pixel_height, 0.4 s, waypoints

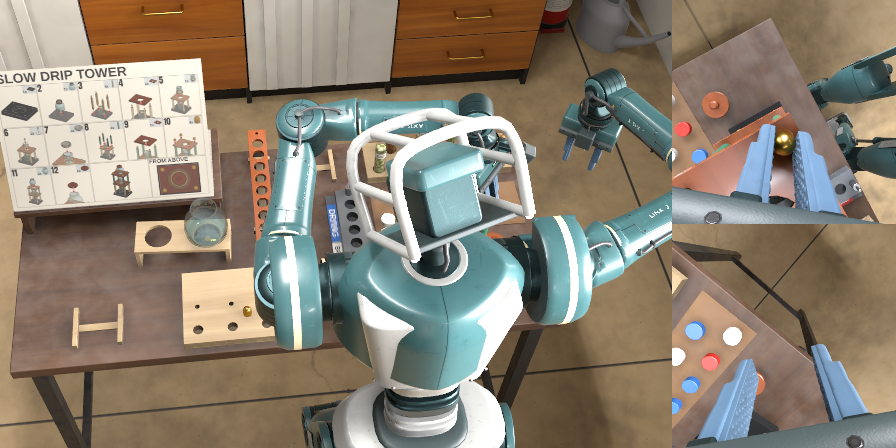R 545 1489 1254, 0 100 -1, 88 0 -47, 44. L 326 1398 1068, 25 95 -17, -56 0 -83, 16. Base. Camera 1708, 2 81 59, 100 -3 0

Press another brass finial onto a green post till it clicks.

R579158220500499500500 L489200314500500500484 B500500500
